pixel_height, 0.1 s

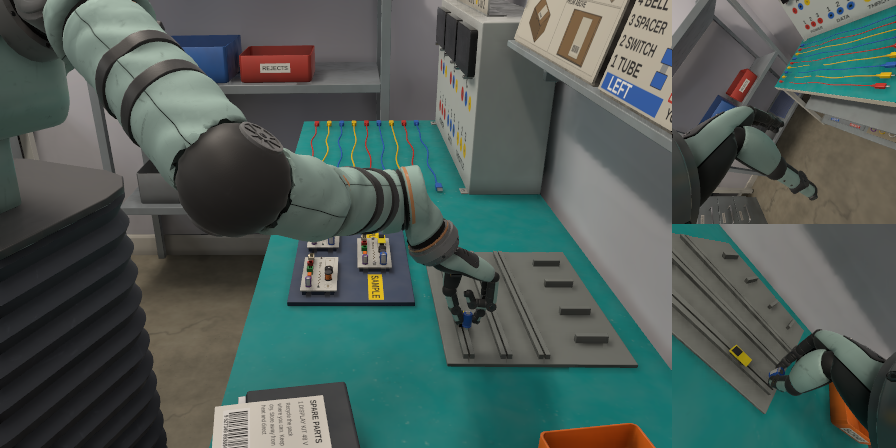R 170 453 680, 0 100 0, 100 0 -1, 3, tips 12 28 105, 13 50 106, 5 37 61. L -355 255 1280, 0 100 0, -39 0 -92, 81, tips 13 10 103, 18 -89 104, 3 -89 105. Base. Camera 511, -1 42 91, 100 2 0

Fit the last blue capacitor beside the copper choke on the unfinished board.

R460304071500485500498t500503499i500497499m500500500 L170082255500500500500
